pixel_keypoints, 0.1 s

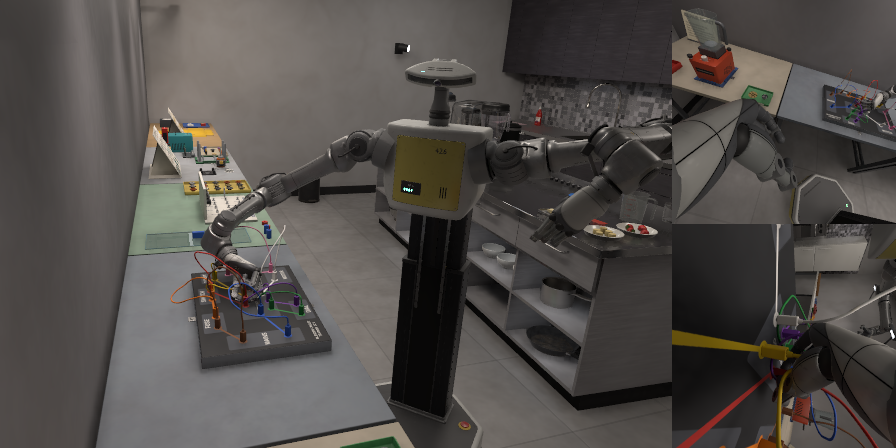R -269 229 1505, 3 82 -57, 100 2 8, 0, tips 18 39 122, 19 62 124, 7 49 68, -11 47 60. L 454 19 1129, -31 48 82, 69 -48 54, 15, tips 16 -29 122, 18 -73 123, 6 -47 80, -11 -44 71. Base. Camera 759, 4 -95 -32

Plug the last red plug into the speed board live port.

R412562500408614500412614500t501511494i502490493m500499506r500498505 L738471500t501500500i500500500m500500500r500500500 B500500500
